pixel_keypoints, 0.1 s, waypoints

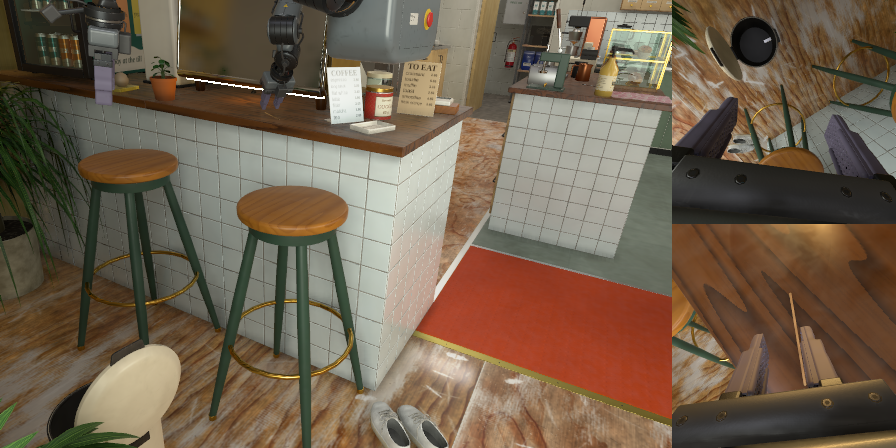R -216 -393 1560, -36 49 80, 86 -17 49, 36. L -456 -264 944, -21 86 47, -33 -51 79, 94. Base. Camera 1268, 5 -91 -41

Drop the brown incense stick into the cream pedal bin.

R448280497431321497446320497 L269205500
